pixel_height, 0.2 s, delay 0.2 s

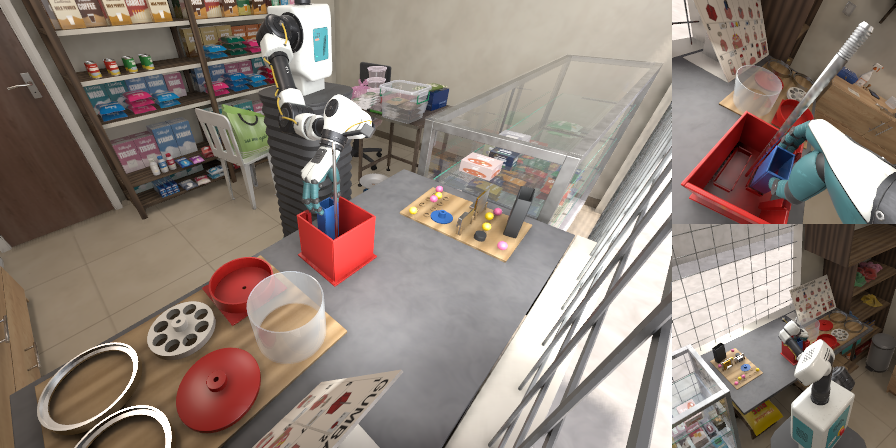R -34 427 635, 13 98 -13, -74 1 -67, 39, tips 15 19 124, 23 73 126, 6 73 125, -10 43 56, -22 42 50. Base. Camera 584, -2 61 79, 100 3 0

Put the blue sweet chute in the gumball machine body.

R322205154506500491485t501517497i499491498m500492498r500499500l500500500 B500500500
